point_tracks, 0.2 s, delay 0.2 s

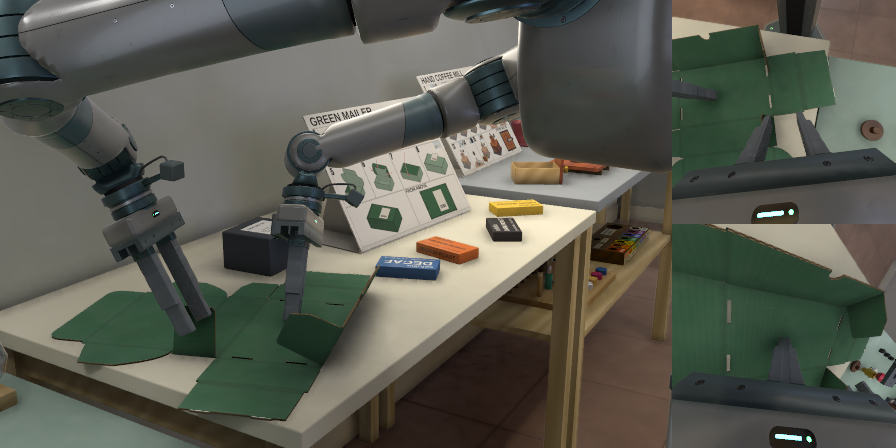R -69 143 1274, -9 98 -16, -20 -18 -96, 0. L -199 130 1117, 43 89 15, -23 27 -94, 46. Base. Camera 1278, -2 -96 -27
0: (298.3, 238.8, 1.293)
1: (292.9, 314.1, 1.283)
2: (289.6, 313.3, 1.264)
10: (151.2, 240.0, 1.100)
11: (181.5, 326.2, 1.087)
12: (200.5, 308.3, 1.148)
base: (0.000, 0.000, 0.000)

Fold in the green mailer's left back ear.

0: (300.6, 248.7, 1.296)
1: (295.8, 324.0, 1.288)
2: (292.6, 323.4, 1.268)
10: (170.4, 253.9, 1.162)
11: (199.4, 335.6, 1.149)
12: (216.4, 318.0, 1.211)
base: (0.000, 0.000, 0.001)
